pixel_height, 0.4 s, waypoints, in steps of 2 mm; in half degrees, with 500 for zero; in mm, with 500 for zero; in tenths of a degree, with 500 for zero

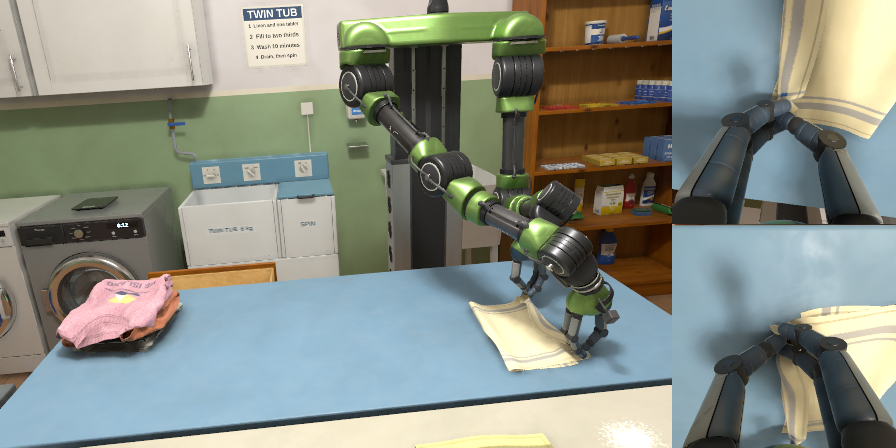R 484 591 881, -5 100 -1, -99 -5 -16, 0, tips 0 -6 144, 12 2 146, -12 -3 145. L 450 556 1094, 3 100 0, -98 3 -17, 0, tips 0 -1 143, 12 -1 146, -12 -1 146. Base. Camera 1458, -2 31 95, 100 6 0

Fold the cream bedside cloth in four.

R579341441501500498500t500525485i500479488m500484491 L527289451t500477484i500518490m500520488 B500500500
